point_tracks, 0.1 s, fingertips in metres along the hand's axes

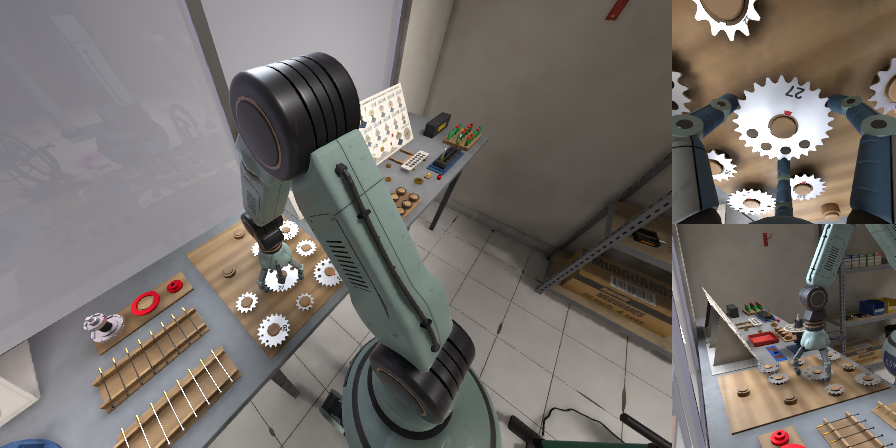R -174 158 734, 0 67 75, -99 -9 8, 108, tips 0 -63 147, 54 31 147, -52 30 147. Base. Camera 673, 0 -67 -74
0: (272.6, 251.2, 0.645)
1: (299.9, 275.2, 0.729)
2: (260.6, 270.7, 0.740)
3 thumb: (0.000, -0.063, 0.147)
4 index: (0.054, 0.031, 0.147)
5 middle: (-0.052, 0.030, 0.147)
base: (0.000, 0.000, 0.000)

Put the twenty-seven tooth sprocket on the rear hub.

0: (272.2, 250.7, 0.643)
1: (297.2, 274.6, 0.728)
2: (262.5, 270.7, 0.737)
3 thumb: (0.000, -0.059, 0.147)
4 index: (0.047, 0.028, 0.147)
5 middle: (-0.046, 0.027, 0.147)
